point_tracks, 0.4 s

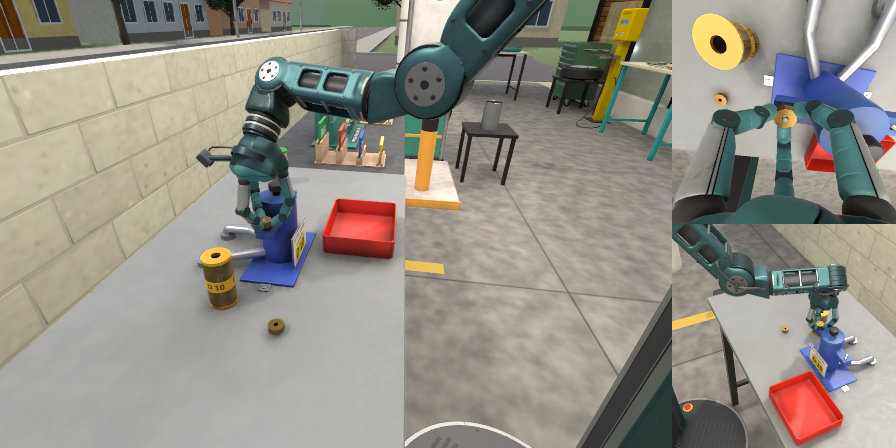R -132 -7 673, 0 87 49, 50 -42 75, 20, tips 0 -18 152, 18 10 152, -15 8 152. Base. Camera 461, 1 -87 -49
0: (257.5, 157.3, 0.614)
1: (256.9, 223.7, 0.658)
2: (270.8, 214.8, 0.688)
3: (0.000, -0.018, 0.152)
4: (0.018, 0.010, 0.152)
5: (-0.015, 0.008, 0.152)
base: (0.000, 0.000, 0.000)

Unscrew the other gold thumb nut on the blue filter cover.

0: (257.3, 156.6, 0.614)
1: (264.6, 224.2, 0.654)
2: (262.5, 213.1, 0.691)
3: (0.000, 0.011, 0.134)
4: (-0.019, -0.011, 0.123)
5: (0.019, -0.011, 0.124)
